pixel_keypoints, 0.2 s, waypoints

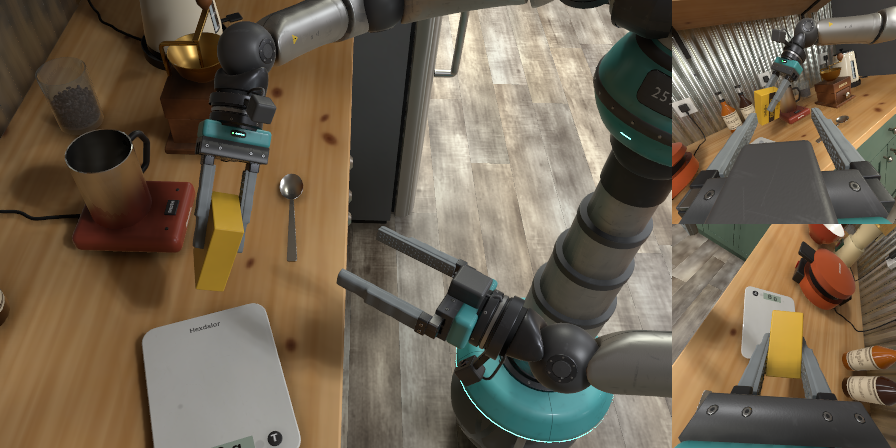R -140 20 720, -15 99 1, -91 -13 -39, 35. L 37 38 679, -84 -42 33, 52 -51 68, 80. Camera 732, 0 -64 -77

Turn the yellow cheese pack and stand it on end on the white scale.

R398392481401546484358536496 L628622501552513501509586501
